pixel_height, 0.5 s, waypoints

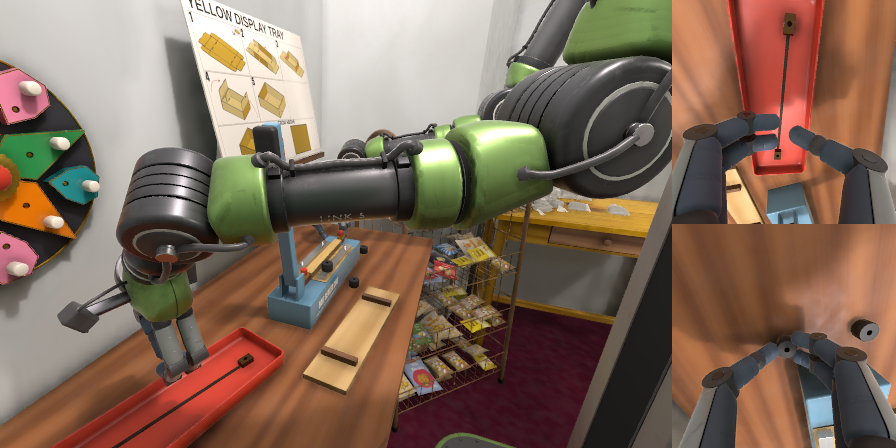R -7 357 842, 5 100 -3, 90 -5 -44, 14, tips 0 -14 145, 12 16 146, -12 16 146. L -196 304 318, -5 100 4, -75 -7 65, 9, tips 0 14 129, 12 -13 131, -12 -13 131. Base. Camera 382, 1 35 94, 100 -2 0

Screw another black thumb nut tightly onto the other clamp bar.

R330229050500509500486t500509497i500493498m500493498 L169362078500500500501t500501500i500500499m500501499 B500500500
